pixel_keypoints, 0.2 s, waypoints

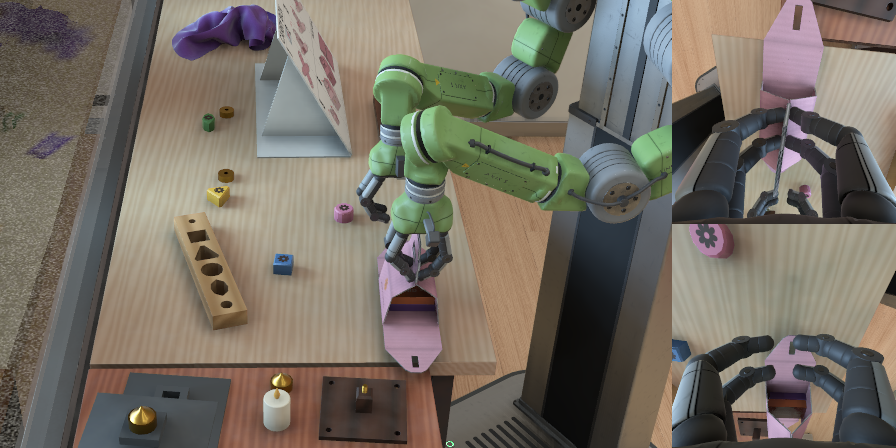R 102 -9 1966, -2 90 44, 99 -3 11, 18, tips 18 -17 130, 18 17 130, -18 17 130, -18 -17 130. L 128 71 1778, -4 79 61, -99 4 -11, 0, tips 18 11 142, 18 -5 140, -18 -8 142, -18 7 142. Base. Camera 1175, 3 -82 -57

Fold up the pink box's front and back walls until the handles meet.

R560397503t500500500i500500500m500500500r500500500 L585475500t500490495i500515492m500518490r500482490 B500500500
